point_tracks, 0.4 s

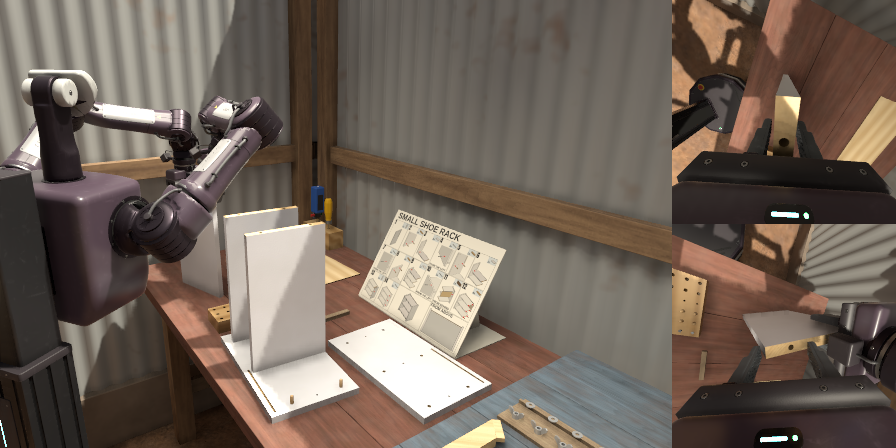R -376 -95 1489, -34 80 50, -75 -55 36, 66. L -463 -56 1564, -1 95 32, 62 -24 74, 35. Base. Camera 711, 1 -95 -31
0: (217.9, 156.4, 1.429)
1: (218.6, 198.8, 1.474)
2: (199.5, 183.6, 1.505)
10: (184.1, 167.4, 1.526)
11: (194.6, 203.2, 1.584)
12: (179.9, 207.0, 1.544)
base: (0.000, 0.000, 0.000)

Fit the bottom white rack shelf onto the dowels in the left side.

0: (218.0, 157.4, 1.430)
1: (219.0, 199.8, 1.473)
2: (200.0, 185.1, 1.505)
10: (184.3, 167.3, 1.526)
11: (190.3, 204.3, 1.572)
12: (184.8, 205.7, 1.557)
